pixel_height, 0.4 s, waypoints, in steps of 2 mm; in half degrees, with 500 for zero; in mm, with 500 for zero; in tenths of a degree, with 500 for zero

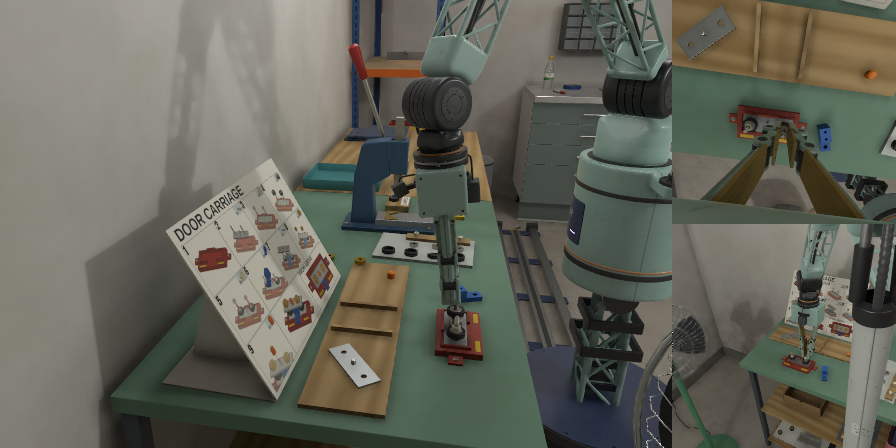R 207 465 863, 13 99 -3, 20 0 98, 13. Base. Camera 1338, 0 36 93, 100 1 0

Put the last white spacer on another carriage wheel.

R451290436500500501494 B500500500
